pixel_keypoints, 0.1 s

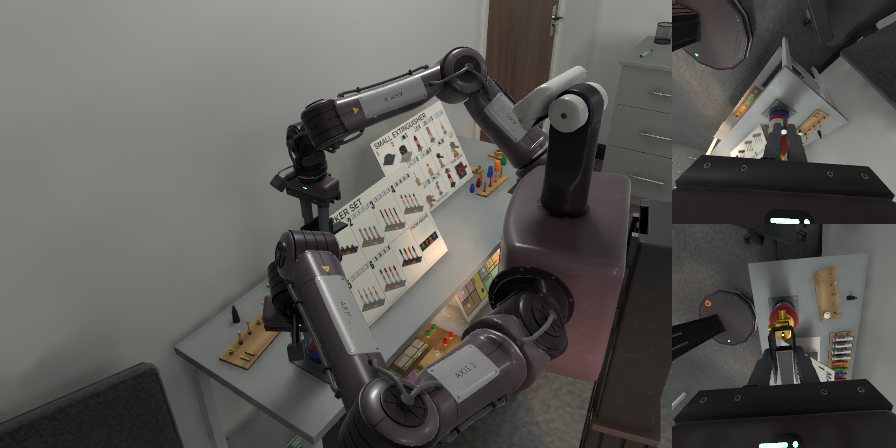R -42 4 1292, 7 84 54, -78 -29 55, 32. L -60 203 1084, 4 55 83, -100 -1 5, 8. Base. Camera 1084, -7 -84 -54

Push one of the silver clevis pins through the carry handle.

R475429501484505508477500494 L460623500460666500472667500 B500500500
